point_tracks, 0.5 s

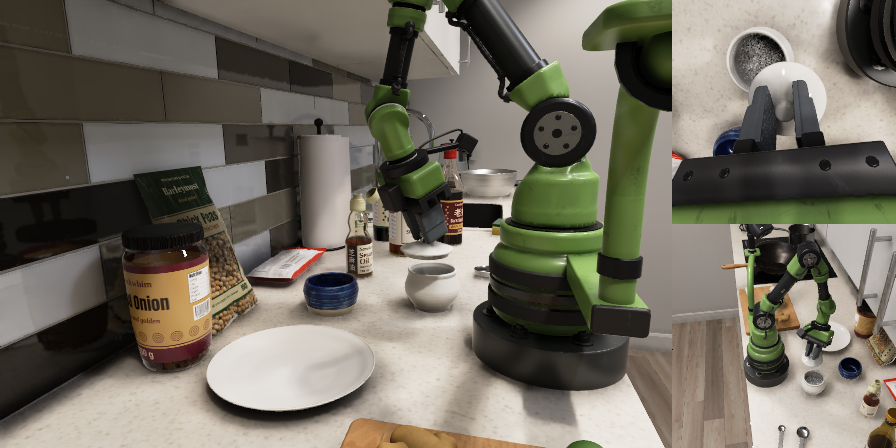R 138 8 671, 39 85 35, 44 16 -88, 19. Camera 286, -4 -98 -20
0: (400.3, 155.7, 0.629)
1: (419.7, 226.1, 0.688)
2: (435.8, 230.5, 0.653)

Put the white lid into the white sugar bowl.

0: (417.1, 163.3, 0.654)
1: (431.6, 230.5, 0.713)
2: (442.0, 232.3, 0.698)
